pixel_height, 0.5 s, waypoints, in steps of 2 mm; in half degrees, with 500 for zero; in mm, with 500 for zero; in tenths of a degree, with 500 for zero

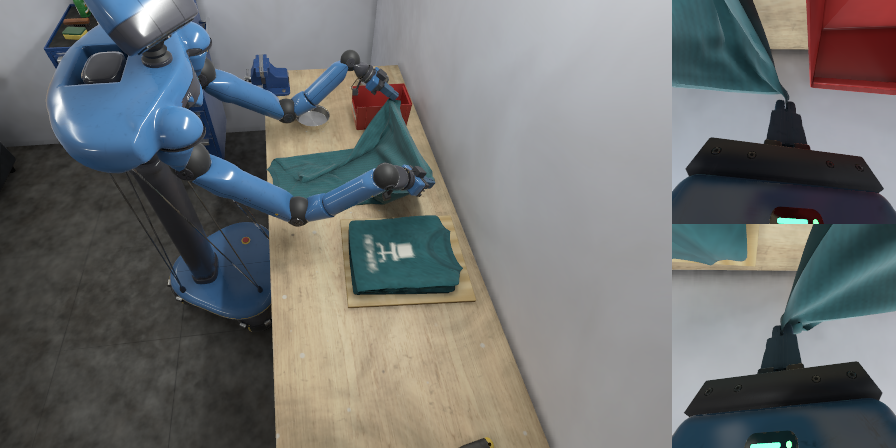R 332 921 833, 74 55 39, -46 0 89, 2. L 259 922 1302, 82 55 -18, 21 0 98, 2. Base. Camera 1991, 2 81 58, 100 -3 0

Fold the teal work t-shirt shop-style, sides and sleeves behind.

R435183531500500500498 L398096531501500500503 B500500500
